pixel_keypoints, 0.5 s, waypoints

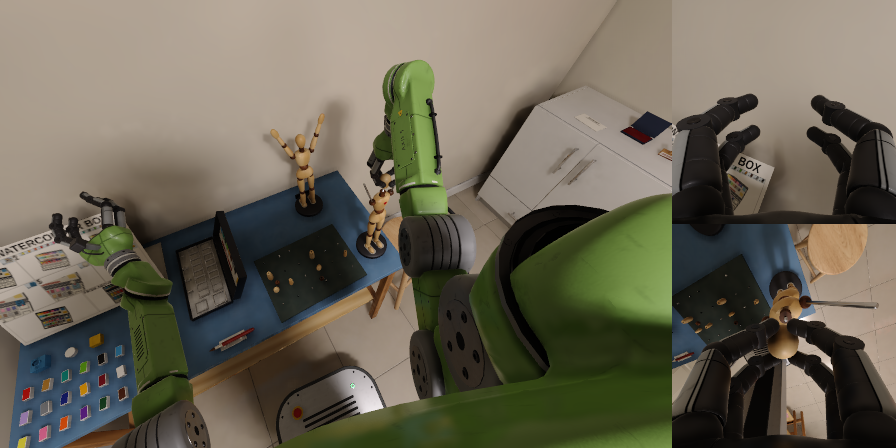R 133 -121 722, -1 55 83, 99 -8 7, 6, tips 19 -11 146, 18 11 146, -18 11 145, -18 -11 145. L -571 -31 606, -70 -70 14, 72 -68 15, 51, tips 19 34 147, 18 -34 146, -18 -34 147, -18 34 146. Base. Head -23 56. Camera 1642, 0 -56 -83

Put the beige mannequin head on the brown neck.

R558380503547434502553433501t499503499i500496498m500496499r500503499 L276535502258463501233492503t500500500i500500500m500500500r500500500 B500500500
